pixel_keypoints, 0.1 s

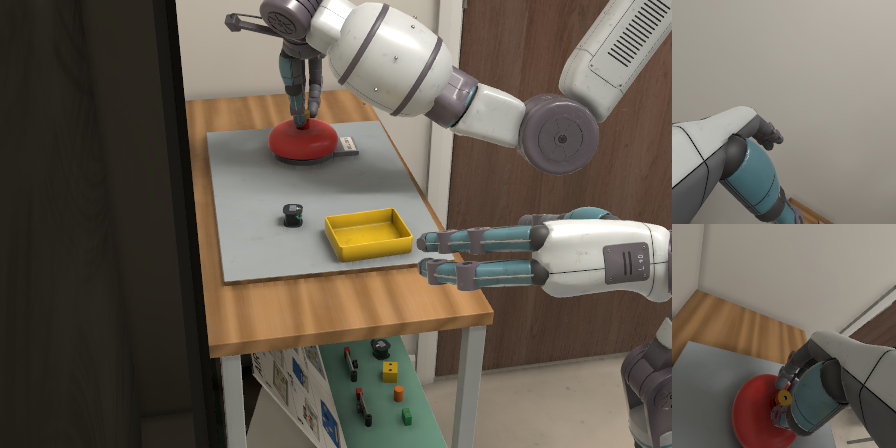R -58 -197 1509, 0 87 50, 21 -49 85, 22, tips 21 37 153, 33 80 154, 9 78 154. L 147 14 849, -63 -7 77, 77 -17 61, 119, tips 21 13 152, 30 -130 154, 6 -130 154. Base. Camera 684, 0 -86 -51

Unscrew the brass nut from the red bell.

R464229501463335503469323500t500499500i500496500m500496500 L753538500 B500500500
